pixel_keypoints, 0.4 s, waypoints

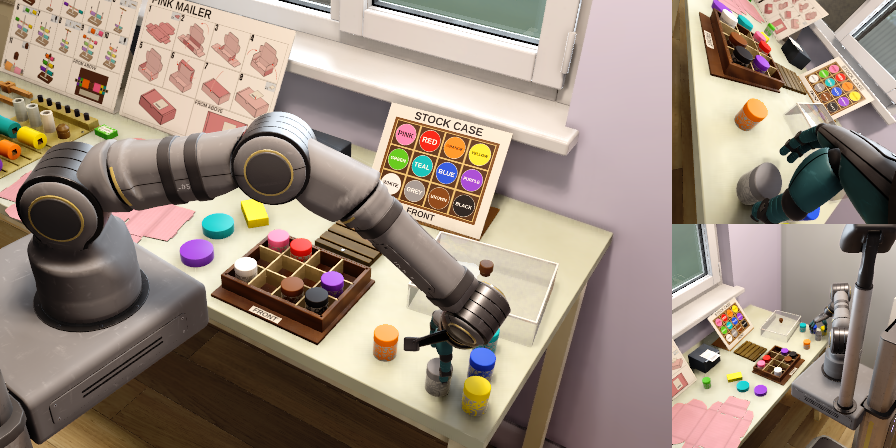R 156 199 1154, -2 81 58, -2 -59 81, 60, tips 13 3 104, 18 75 105, 3 76 105. Base. Camera 894, 2 -81 -58

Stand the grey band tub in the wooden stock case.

R611610502606729504600674500t500502500i500500500m500499500 B500500500
